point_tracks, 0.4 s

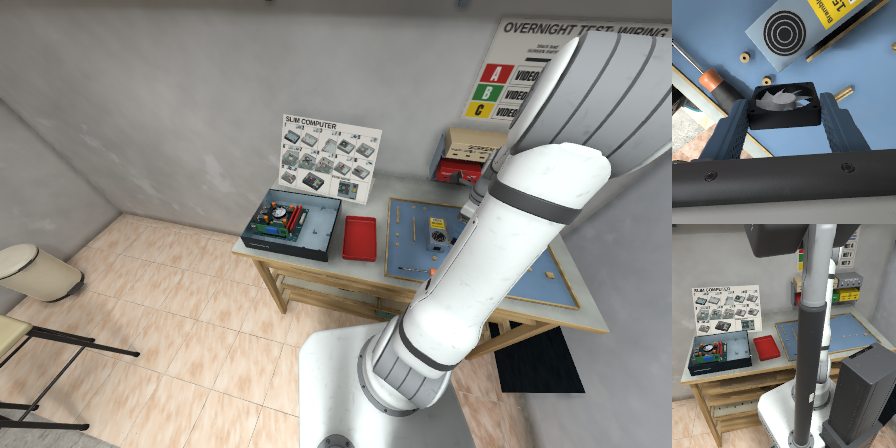R 389 12 691, 0 65 76, 70 -54 46, 59. Base. Camera 1536, 0 -65 -76
0: (480.1, 198.7, 0.600)
1: (455.1, 234.2, 0.673)
2: (466.5, 220.1, 0.709)
base: (0.000, 0.000, 0.000)

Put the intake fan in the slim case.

0: (441.3, 199.0, 0.599)
1: (418.9, 231.7, 0.679)
2: (435.4, 223.1, 0.701)
